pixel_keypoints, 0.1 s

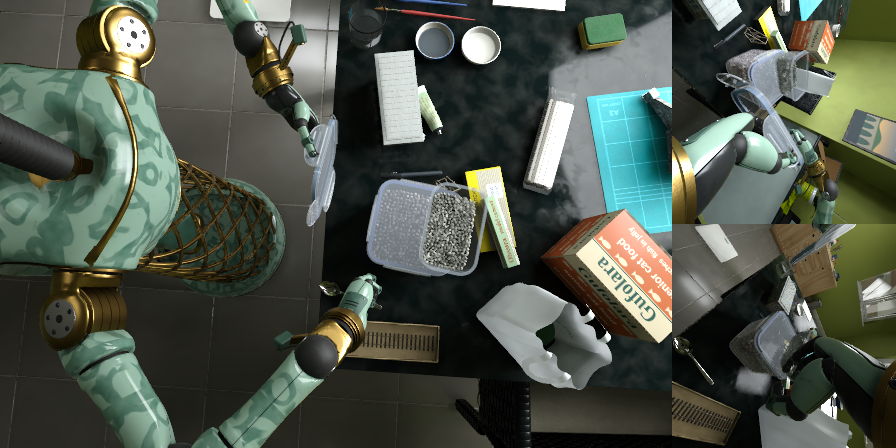R 54 134 835, 33 32 89, 34 -92 20, 9, tips 14 24 90, 14 55 92, 6 37 62. L -36 -106 761, 21 82 -53, -47 -39 -79, 0, tips 14 -37 104, 16 -49 104, 4 -42 104. Camera 1083, -1 -11 -99

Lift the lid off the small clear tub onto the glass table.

R508598537527633532533605533t500500500i500500500m500500500 L463318532473394535480403534t495484492i501514494m500504498
